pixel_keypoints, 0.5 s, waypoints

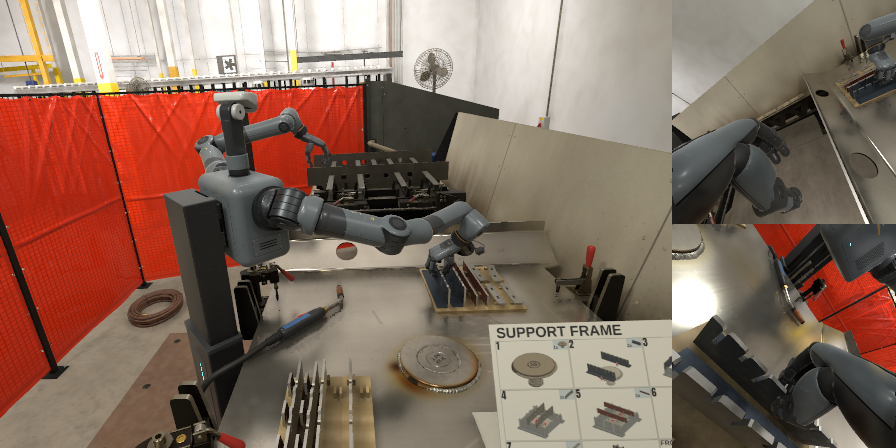R 371 175 1335, 8 82 57, -100 6 6, 13, tips 17 32 124, 25 62 125, 6 61 125, -13 40 67. L -77 -259 1598, 6 94 33, -96 14 -24, 45, tips 17 -16 123, 26 -78 125, 6 -77 125, -15 -78 121. Base. Camera 714, -5 -94 -34

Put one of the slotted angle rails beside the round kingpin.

R604532501604571500599572500t501516496i499487497m500489497r500500499 L479366500t500500500i500499500m500500500r500500500 B500500501
